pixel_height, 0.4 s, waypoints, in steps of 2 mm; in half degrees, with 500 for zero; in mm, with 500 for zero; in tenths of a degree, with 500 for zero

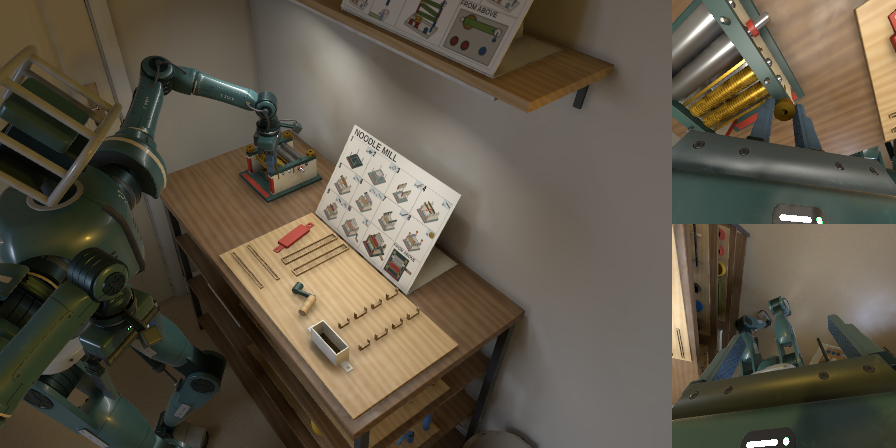R -333 740 510, -1 100 0, -39 0 -92, 110. L -201 937 1360, 0 100 0, -14 0 -99, 26. Base. Camera 1854, 0 65 76, 100 0 0

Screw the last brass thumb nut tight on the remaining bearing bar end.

R135361557 L271165458500588500497 B500500500
